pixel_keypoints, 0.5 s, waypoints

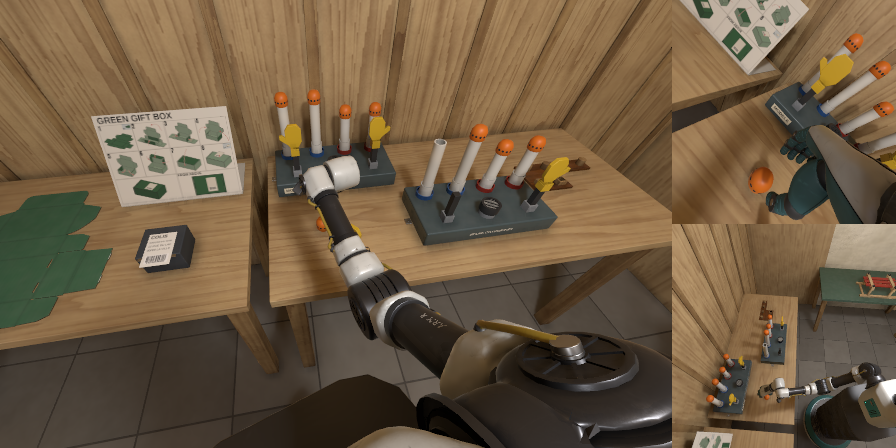R -44 -53 863, 0 66 75, -42 -68 60, 56, tips 15 12 124, 21 82 125, 4 82 125, -12 83 122, -28 86 109. Base. Head -25 48. Camera 721, 0 -66 -75

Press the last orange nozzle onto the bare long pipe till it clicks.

R484438528491496523480469527t500500500i500500500m500499500r500500500l500500500 B500500500
